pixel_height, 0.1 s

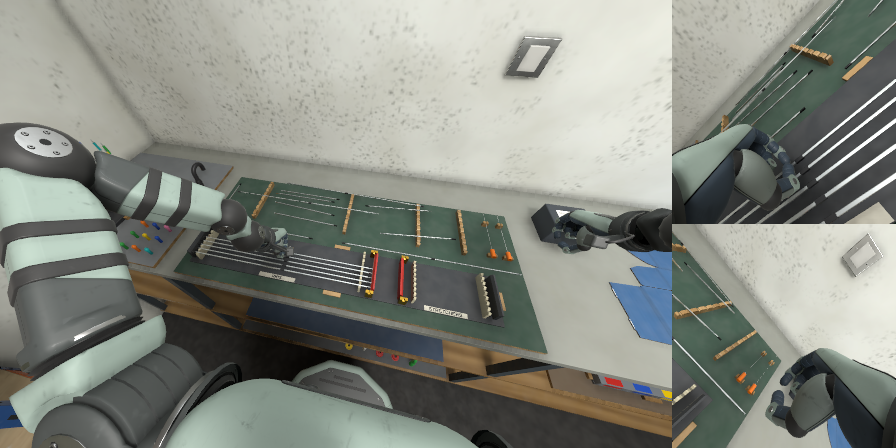R 481 408 268, -1 100 1, 21 -1 98, 3, tips 15 28 90, 15 51 92, 5 37 62, -9 34 56. L -157 584 350, 7 99 -14, -10 -13 -99, 0, tips 14 -32 91, 16 -45 92, 5 -37 59, -8 -34 52. Base. Head 12 52. Camera 627, 0 79 62, 100 0 0

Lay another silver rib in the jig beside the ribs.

R557241219500500500499t500500500i500500500m500500500r500500500 L283251044500500500501t500505500i499494500m500500502r500500502 B500500500
